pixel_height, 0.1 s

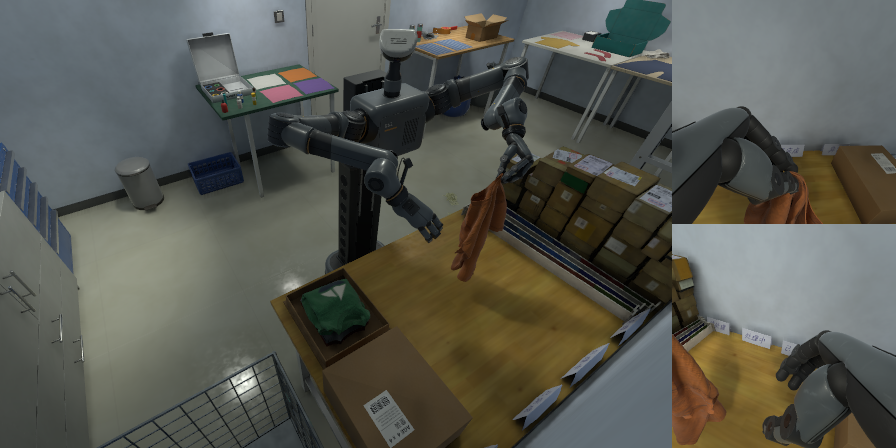R 266 688 739, 41 86 31, 58 2 -82, 42, tips 17 18 123, 26 76 125, 6 76 124, -15 76 121. L 504 601 856, -55 70 -46, -64 0 77, 0, tips 16 -36 125, 24 -51 125, 6 -49 125, -13 -48 121. Base. Camera 1103, 0 68 73, 100 0 0

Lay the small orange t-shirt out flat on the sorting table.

R425224409509497488500t500500500i500500500m500500500r500500500 L503176502500500500500t504466485i498520491m500510495r500499500
